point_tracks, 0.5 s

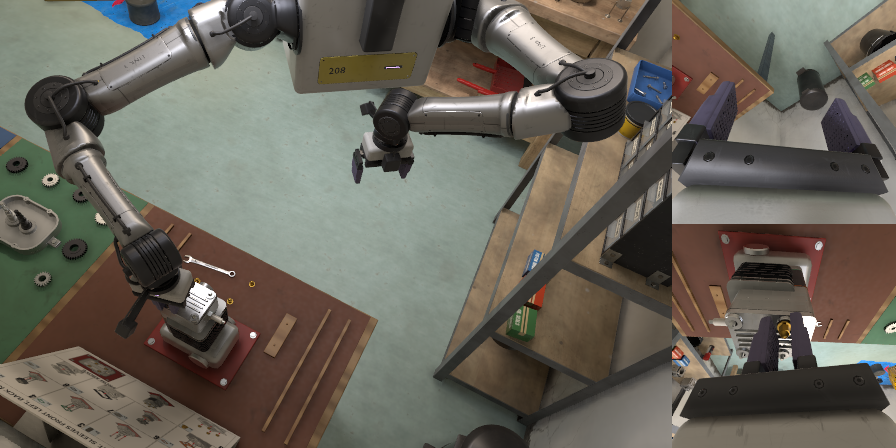R -317 147 958, -11 53 84, -97 -24 3, 17. L 95 -115 1095, -12 53 84, 97 -12 21, 94. Base. Camera 1164, 12 -53 -84
0: (157.0, 271.3, 0.857)
1: (178.1, 302.1, 0.957)
2: (159.6, 297.4, 0.958)
10: (390.0, 132.6, 0.994)
11: (403.1, 167.6, 1.107)
12: (353.5, 172.9, 1.083)
base: (0.000, 0.000, 0.000)

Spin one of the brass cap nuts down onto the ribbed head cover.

0: (156.5, 271.3, 0.856)
1: (175.9, 300.9, 0.957)
2: (160.8, 298.7, 0.956)
10: (390.0, 132.6, 0.994)
11: (403.1, 167.7, 1.107)
12: (353.5, 172.9, 1.083)
